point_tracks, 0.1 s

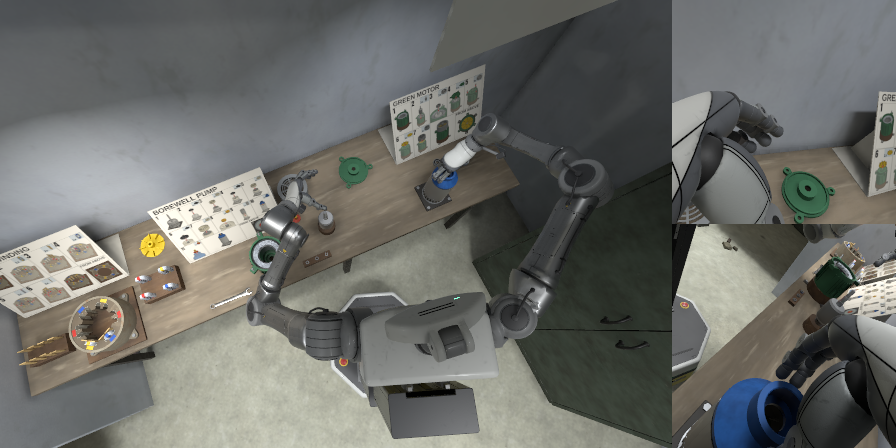R 414 -187 1310, 0 26 97, -86 49 -13, 66, tips 12 10 134, 26 92 135, 7 92 135, -11 43 71. L -57 -118 1228, 73 -6 68, 32 91 -27, 104, tips 8 15 130, 25 -117 132, 7 -117 133, -12 -118 128. Base. Camera 1436, -1 -28 -96
0: (457.9, 158.3, 1.195)
1: (456.4, 167.0, 1.316)
2: (437.5, 178.0, 1.305)
3: (0.012, 0.010, 0.134)
4: (0.026, 0.092, 0.135)
5: (0.007, 0.092, 0.135)
6: (-0.011, 0.043, 0.071)
10: (290.3, 188.5, 1.146)
11: (324.2, 204.8, 1.211)
12: (313.2, 173.4, 1.245)
13: (0.008, 0.015, 0.130)
14: (0.025, -0.117, 0.132)
15: (0.007, -0.117, 0.133)
16: (-0.012, -0.118, 0.128)
base: (0.000, 0.000, 0.000)

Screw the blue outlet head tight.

0: (458.0, 157.7, 1.197)
1: (452.5, 163.1, 1.322)
2: (442.5, 181.6, 1.302)
4: (0.026, 0.093, 0.135)
5: (0.007, 0.093, 0.135)
10: (290.2, 188.6, 1.147)
11: (324.1, 204.9, 1.211)
12: (313.2, 173.4, 1.245)
14: (0.025, -0.118, 0.132)
16: (-0.012, -0.117, 0.129)
